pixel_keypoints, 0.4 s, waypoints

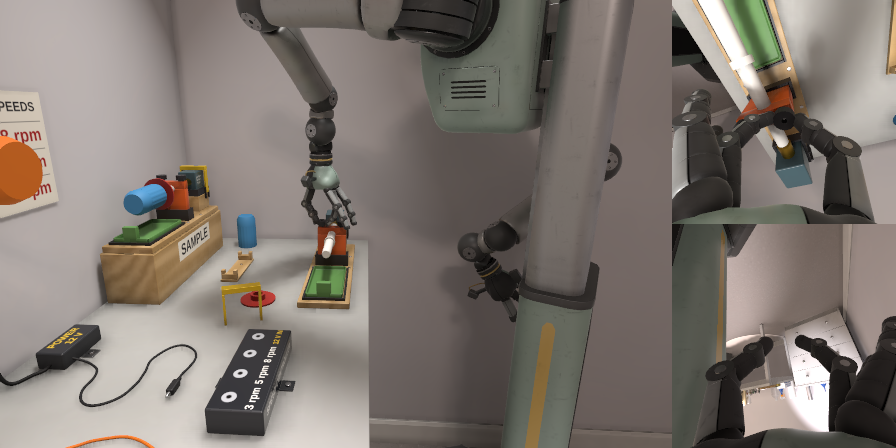R 494 246 1062, 60 80 2, 46 -37 81, 25, tips 0 -22 145, 23 102 129, 0 21 146, -23 101 131. L -37 -12 1094, 1 96 27, -88 -12 47, 18, tips 0 19 144, 23 -85 142, 0 -16 146, -23 -82 142. Base. Camera 1241, -1 -96 -27

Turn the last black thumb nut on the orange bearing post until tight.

R660585500687648497688632503t500500500i500499501m500501500r500502498 L484425499484491501485493497t500464477i500500500m500552458r500505502 B499500500
